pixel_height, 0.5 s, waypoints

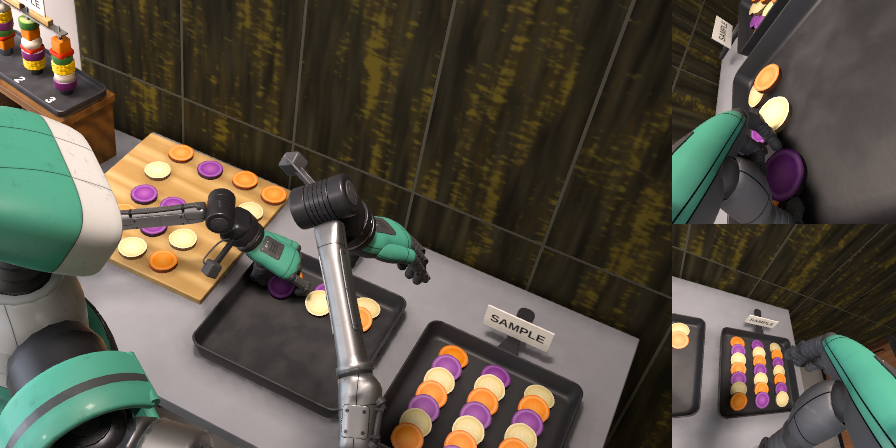R 139 882 830, 0 100 0, 85 0 53, 96, tips 15 -12 123, 21 106 124, 4 106 125, -13 107 122, -28 104 102. L 28 1264 1151, 11 97 23, -96 4 29, 36, tips 14 -12 116, 15 -81 116, 6 -45 62, -10 -42 56, -22 -41 51. Base. Camera 1278, 7 68 73, 99 -10 0

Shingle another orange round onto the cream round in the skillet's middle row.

L270273049497510503505t501503502i500497502m500501510r500501507l501502504 B500500500
